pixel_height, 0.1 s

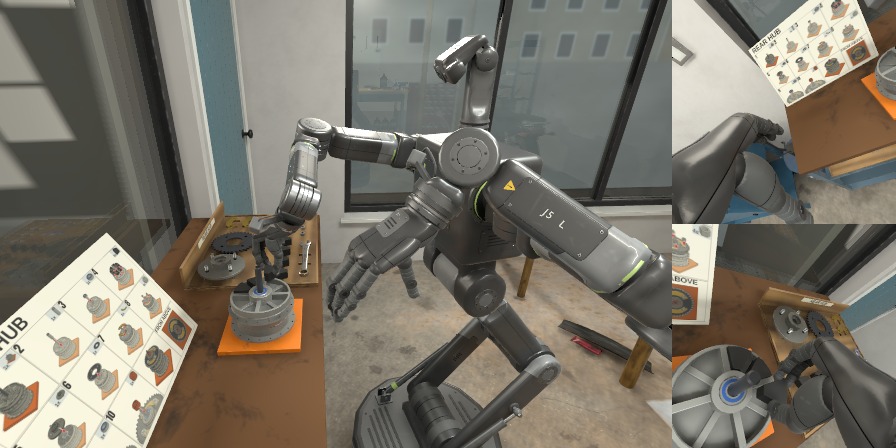R -162 473 758, 1 100 0, -75 0 66, 23, tips 15 26 124, 24 65 126, 6 64 125, -10 42 56, -22 42 51. L 54 316 425, 0 100 1, 97 0 23, 96, tips 15 12 123, 21 -106 124, 4 -106 125, -13 -107 122, -28 -104 102. Base. Camera 617, 0 43 90, 100 0 0

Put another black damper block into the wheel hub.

R269267140499501500485t501513497i499493498m500494498r500500500l501499501 L374296301500500500500 B500500500
